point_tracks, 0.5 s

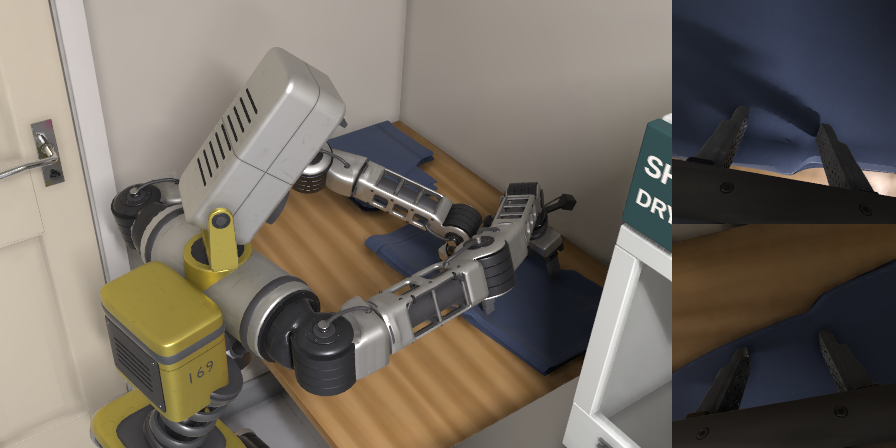R 411 79 1669, 32 60 74, 58 49 -65, 66. L 266 139 1587, 24 66 72, 58 49 -65, 66. Base. Camera 1900, 1 -80 -60
0: (530.1, 226.7, 1.581)
1: (523.1, 251.0, 1.697)
2: (554.8, 273.4, 1.641)
10: (466.0, 256.4, 1.501)
11: (489.5, 308.2, 1.559)
12: (458.6, 283.5, 1.614)
base: (0.000, 0.000, 0.000)

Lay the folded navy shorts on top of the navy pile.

0: (529.4, 228.9, 1.584)
1: (522.7, 252.8, 1.700)
2: (554.3, 275.2, 1.644)
10: (465.8, 258.7, 1.504)
11: (489.3, 310.3, 1.562)
12: (458.4, 285.7, 1.617)
